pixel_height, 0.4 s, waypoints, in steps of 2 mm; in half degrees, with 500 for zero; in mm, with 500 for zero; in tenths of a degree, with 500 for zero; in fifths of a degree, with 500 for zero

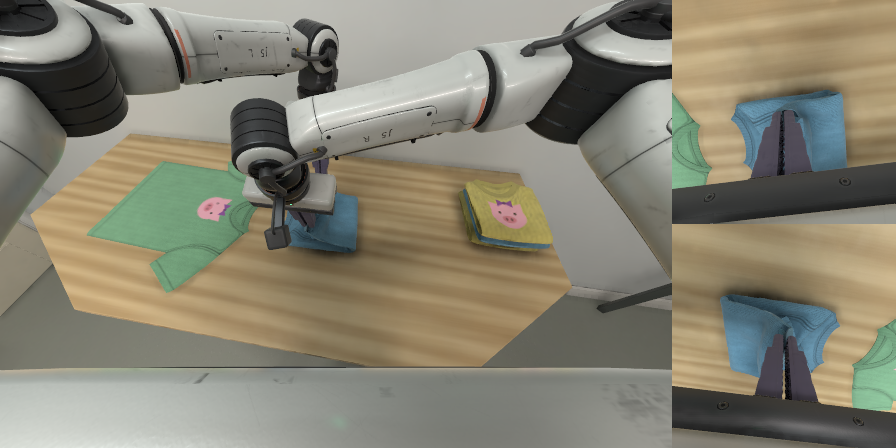R -59 378 284, 5 94 33, -99 0 15, 4. L -36 380 424, -1 100 -1, 99 0 -14, 3. Base. Head 0 54. Camera 1263, 0 81 59, 100 0 0

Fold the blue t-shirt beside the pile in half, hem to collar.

R296227426501500501499 L310183426501499499500 B500500500 E505499
